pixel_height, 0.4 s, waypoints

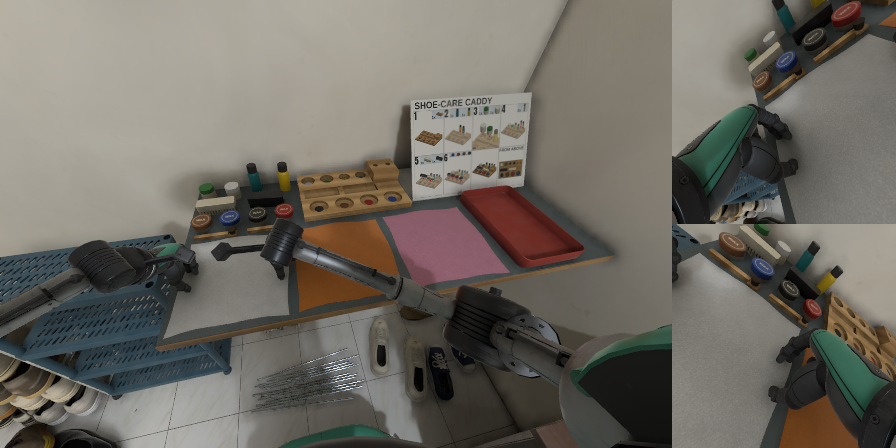R -132 500 371, -5 100 -1, -21 0 98, 41, tips 15 18 125, 24 68 125, 6 80 125, -10 40 67, -21 39 60. L -340 500 332, 5 100 2, 20 0 -98, 34, tips 15 -23 124, 24 -67 126, 6 -77 125, -10 -41 66, -21 -39 60. Base. Head -12 42. Camera 515, 1 69 72, 100 -1 0

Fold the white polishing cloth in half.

R280265012500500500482t500502499i500492500m500500500r500500500l501500499 L188279012499500500479t500493500i500509500m501500500r500500499l500500500 B500500500 E500500
